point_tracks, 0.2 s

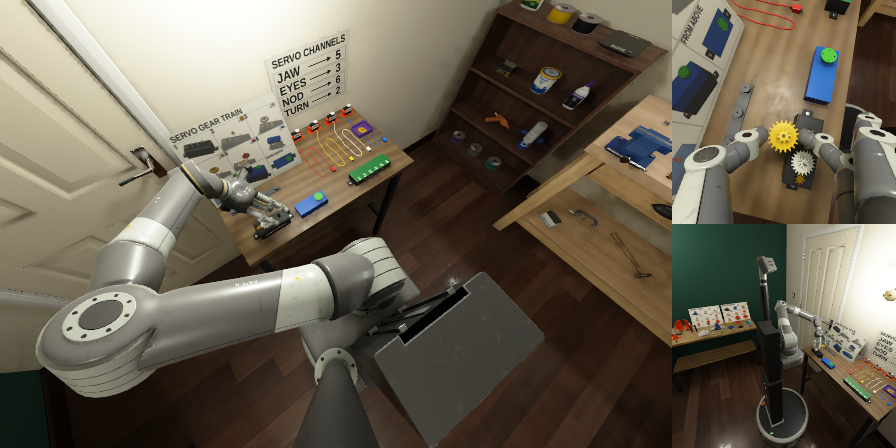R -268 -84 833, 35 9 93, 74 59 -33, 38, tips 0 -33 175, 30 103 174, 0 29 177, -30 95 176. Base. Camera 821, 0 -45 -89
0: (237.5, 193.4, 0.721)
1: (257.0, 195.9, 0.842)
2: (267.1, 204.7, 0.823)
3: (0.000, -0.033, 0.175)
4: (0.030, 0.103, 0.174)
5: (0.000, 0.029, 0.177)
6: (-0.030, 0.095, 0.176)
base: (0.000, 0.000, 0.000)

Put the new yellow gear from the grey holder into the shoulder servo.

0: (240.1, 202.1, 0.719)
1: (262.6, 205.6, 0.836)
2: (268.9, 213.4, 0.819)
3: (0.000, -0.025, 0.174)
4: (0.030, 0.107, 0.171)
5: (0.000, 0.018, 0.174)
6: (-0.030, 0.095, 0.177)
